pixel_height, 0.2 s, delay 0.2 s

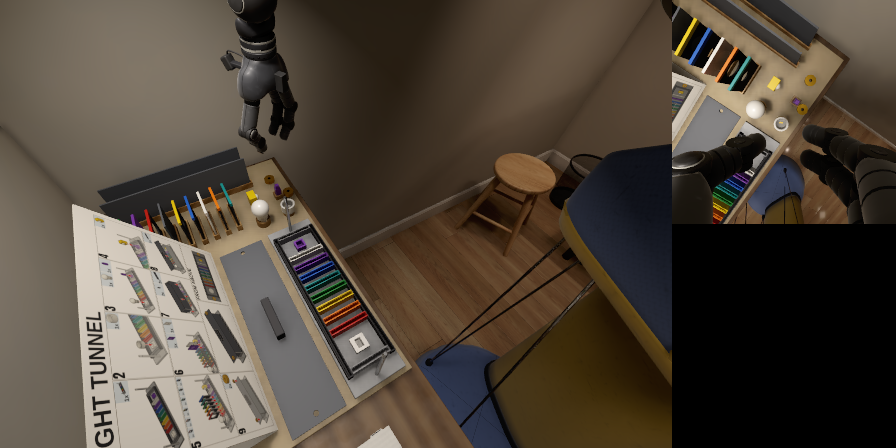R -141 414 575, -6 100 4, 49 -1 87, 38, tips 0 -31 177, 15 29 178, -15 29 178. Base. Camera 663, 1 78 62, 100 -1 0

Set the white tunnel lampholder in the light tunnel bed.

R280169164497483494501t500500500i500500500m500500500 B500500500
